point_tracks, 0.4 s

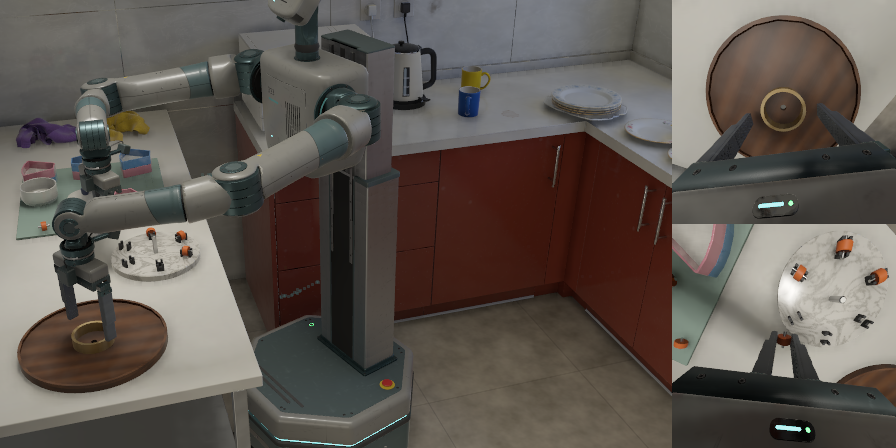R -591 10 2117, 0 88 48, 68 35 -65, 25. L -534 217 1788, 0 88 48, 79 29 -54, 120. Base. Camera 1104, 0 -88 -48
0: (99.9, 185.2, 2.060)
1: (102.0, 223.9, 2.132)
2: (110.6, 230.1, 2.103)
10: (81.7, 275.7, 1.731)
11: (110.7, 334.0, 1.750)
12: (70.1, 311.2, 1.825)
base: (0.000, 0.000, 0.000)

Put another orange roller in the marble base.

0: (118.3, 201.3, 2.002)
1: (120.2, 241.6, 2.069)
2: (128.5, 246.2, 2.049)
10: (81.7, 275.9, 1.730)
11: (110.8, 334.1, 1.750)
12: (70.2, 311.4, 1.825)
